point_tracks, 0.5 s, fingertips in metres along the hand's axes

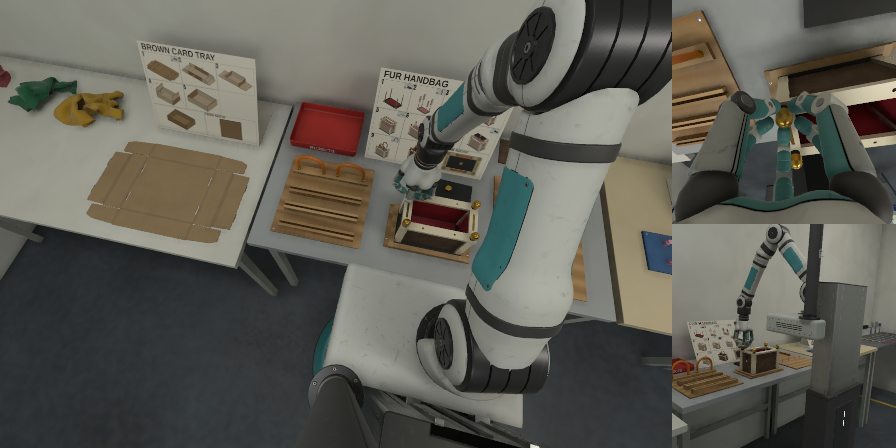R 221 -97 895, 0 40 92, 20 90 -39, 26, tips 0 -21 146, 21 -7 146, 13 17 145, -12 17 146, -20 -7 145. Base. Camera 938, 0 -39 -92
0: (421.4, 166.5, 0.784)
1: (408.3, 183.0, 0.904)
2: (412.9, 196.6, 0.886)
3 thumb: (0.000, -0.021, 0.146)
4 index: (0.021, -0.007, 0.146)
5 middle: (0.013, 0.017, 0.145)
6 ring: (-0.012, 0.017, 0.146)
7 little: (-0.020, -0.007, 0.145)
base: (0.000, 0.000, 0.000)

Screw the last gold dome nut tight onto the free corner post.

0: (421.3, 166.4, 0.782)
1: (403.2, 186.5, 0.896)
2: (418.1, 193.0, 0.888)
4 index: (0.021, -0.007, 0.147)
5 middle: (0.013, 0.017, 0.146)
6 ring: (-0.013, 0.017, 0.146)
7 little: (-0.020, -0.007, 0.146)
